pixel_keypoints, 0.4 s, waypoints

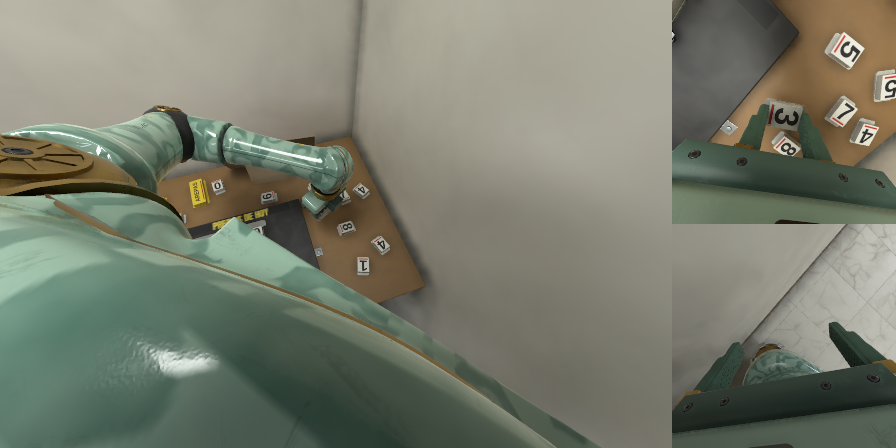R 270 584 659, 32 63 71, -31 78 -55, 110. L -39 -42 632, -13 32 94, 67 -67 32, 39. Base. Head 32 63. Camera 1415, 0 -45 -89

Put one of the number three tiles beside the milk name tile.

R589794499592755499588838499 L453481457452503454452527447 B500500500
